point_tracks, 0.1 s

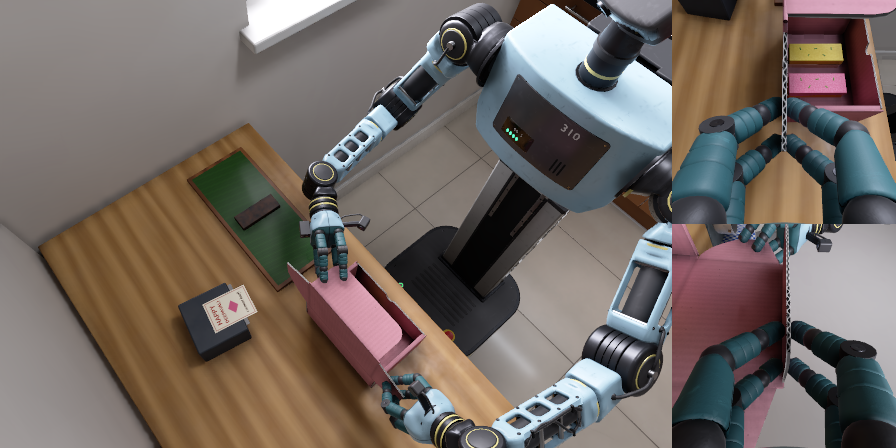R -6 100 920, 13 86 -49, 11 -50 -86, 1, tips 18 -7 130, 19 11 131, -19 9 131, -19 -9 131. L 107 304 880, -47 -14 87, 77 -56 32, 0, tips 19 6 130, 19 -6 131, -19 -6 131, -19 6 131. Base. Camera 1079, 4 -46 -89
0: (324.3, 221.5, 0.978)
1: (331.5, 278.3, 0.929)
2: (332.6, 273.7, 0.911)
3: (0.018, -0.007, 0.130)
4: (0.019, 0.011, 0.131)
5: (-0.019, 0.009, 0.131)
6: (-0.019, -0.009, 0.131)
10: (437.3, 423.3, 0.775)
11: (398.1, 386.8, 0.883)
12: (390.1, 394.2, 0.876)
13: (0.019, 0.006, 0.130)
14: (0.019, -0.006, 0.131)
15: (-0.019, -0.006, 0.131)
16: (-0.019, 0.006, 0.131)
base: (0.000, 0.000, 0.000)

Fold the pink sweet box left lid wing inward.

0: (324.0, 216.1, 0.958)
1: (332.6, 277.1, 0.930)
2: (330.9, 271.0, 0.893)
3: (0.018, -0.021, 0.130)
4: (0.019, 0.022, 0.130)
5: (-0.019, 0.021, 0.130)
6: (-0.019, -0.021, 0.130)
10: (437.5, 423.5, 0.774)
11: (398.2, 386.9, 0.882)
12: (390.2, 394.3, 0.876)
13: (0.019, -0.017, 0.116)
14: (0.019, 0.031, 0.100)
15: (-0.019, 0.031, 0.100)
16: (-0.019, -0.032, 0.100)
